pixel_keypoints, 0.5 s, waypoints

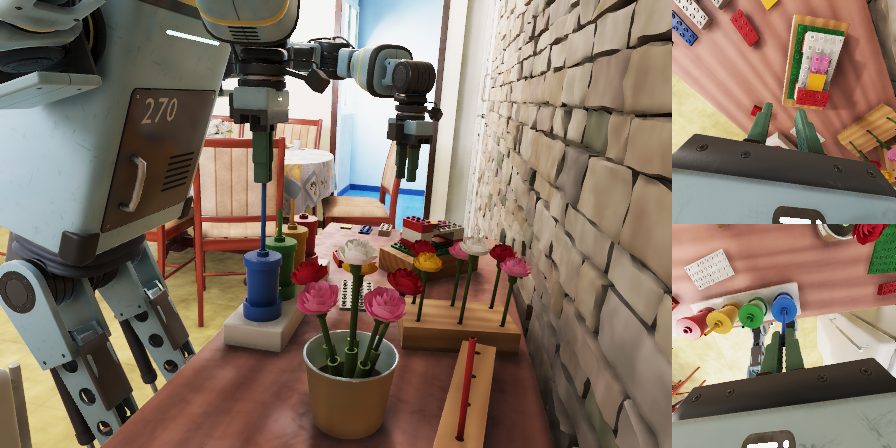R -107 -73 704, -4 97 26, -16 25 -96, 6. L 156 -110 1075, -4 96 27, 43 26 -86, 32. Base. Camera 381, 4 -96 -26

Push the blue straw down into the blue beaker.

R426382529429498530423506525 L573344500
